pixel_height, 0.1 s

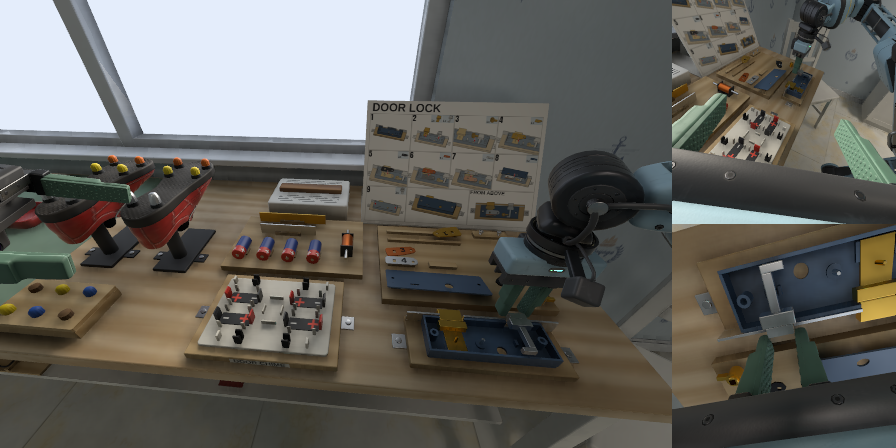R 279 348 257, 0 100 0, -100 0 8, 23. L -238 149 206, 94 26 22, 23 -1 -97, 110. Base. Camera 399, 0 59 81, 100 0 0

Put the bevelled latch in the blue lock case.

R512308046500500500477 L089222250 B500500500
